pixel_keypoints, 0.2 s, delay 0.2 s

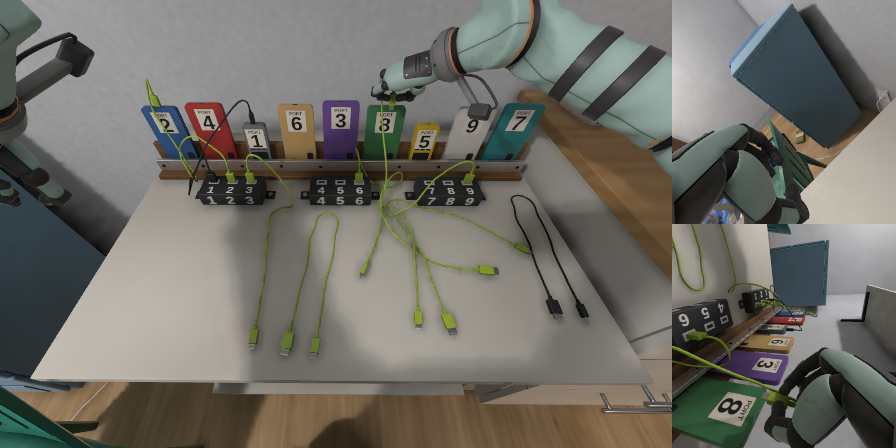R 99 -225 495, -5 -3 100, -100 -5 -5, 3, tips 14 28 90, 16 48 92, 6 38 53. L -325 -19 298, 1 64 77, 100 0 -1, 15, tips 14 -20 90, 14 -59 92, 5 -37 62. Base. Head 0 33. Camera 432, 0 -63 -77

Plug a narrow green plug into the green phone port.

R574256501558312500548311501t502517491i503484488m500500500 L104308502t500500500i501499500m500500500 B500500500
